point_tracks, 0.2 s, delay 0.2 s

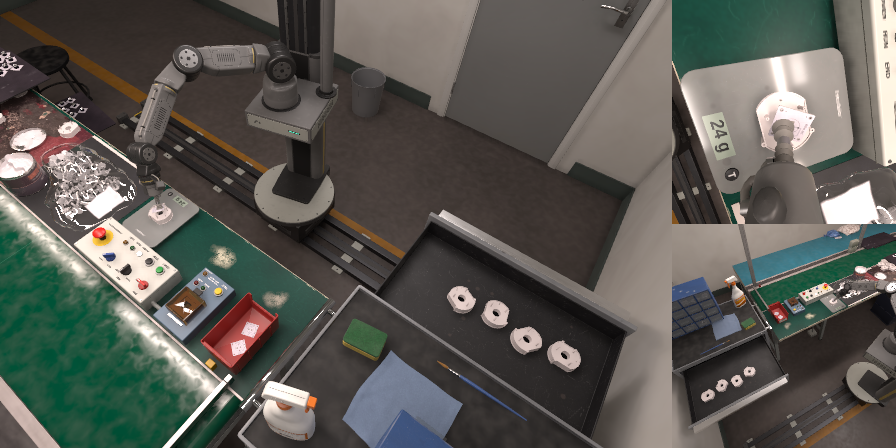R -613 -53 1427, 10 89 45, -56 42 -71, 0. Base. Camera 1192, 4 -59 -80
0: (148.4, 175.2, 1.374)
1: (161.4, 206.5, 1.434)
2: (156.4, 208.8, 1.420)
base: (0.000, 0.000, 0.000)

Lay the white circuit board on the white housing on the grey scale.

0: (149.4, 178.1, 1.374)
1: (162.2, 207.9, 1.443)
2: (157.3, 210.4, 1.429)
